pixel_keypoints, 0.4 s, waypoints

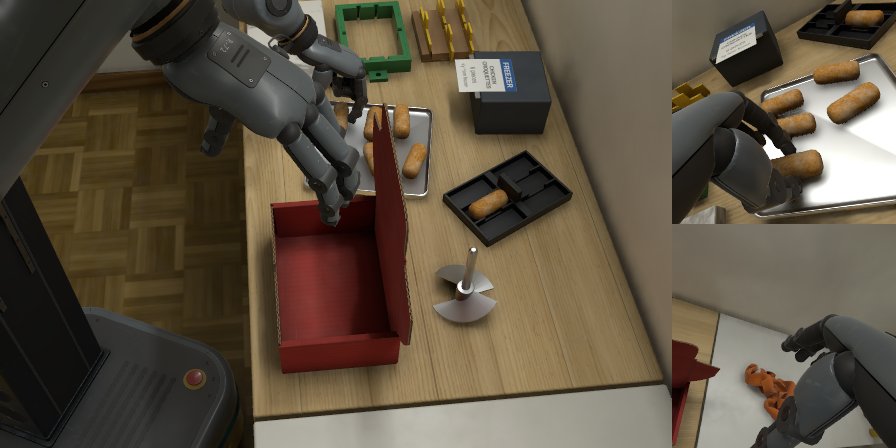R -48 -51 672, 0 62 79, 93 28 -22, 96, tips 17 -13 122, 29 106 123, 6 107 125, -18 107 121. L 7 -178 1312, 1 76 65, -98 12 -13, 10, tips 16 -28 123, 25 -64 125, 6 -44 66, -13 -41 58. Base. Camera 1774, -1 -61 -79

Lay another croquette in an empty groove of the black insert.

R431236499 L513206465505311468517310467t502489497i499510497m500499498r500497498 B500500500
